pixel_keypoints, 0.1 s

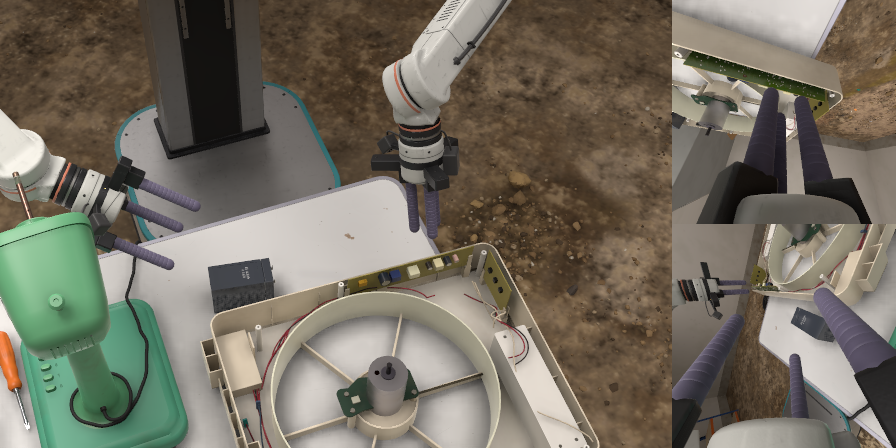R -236 12 1434, 88 39 27, -25 86 -45, 92. L 145 3 1521, 11 85 51, 67 -45 59, 24. Camera 1353, 3 -60 -80

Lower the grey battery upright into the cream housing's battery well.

R293474498374469508355569514 L597373510612467505596484504
